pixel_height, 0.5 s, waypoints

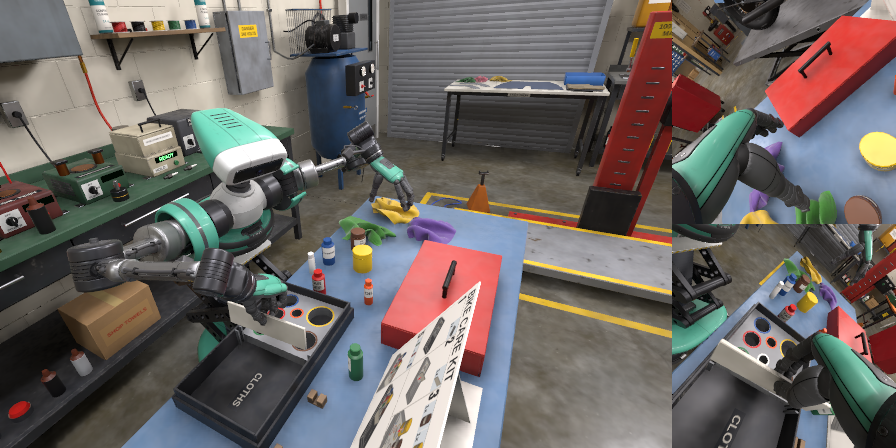R -178 531 554, 0 100 0, 46 0 89, 1, tips 14 38 124, 24 54 125, 6 54 125, -10 43 56, -22 42 51. L 135 482 969, 0 100 0, -82 0 57, 96, tips 15 12 123, 21 -106 124, 4 -106 125, -13 -107 122, -28 -104 102. Base. Camera 663, -3 49 87, 100 5 0

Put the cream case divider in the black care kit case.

R265321117500500500499t503519492i497491496m499490495r500500500l500500500 B500500500
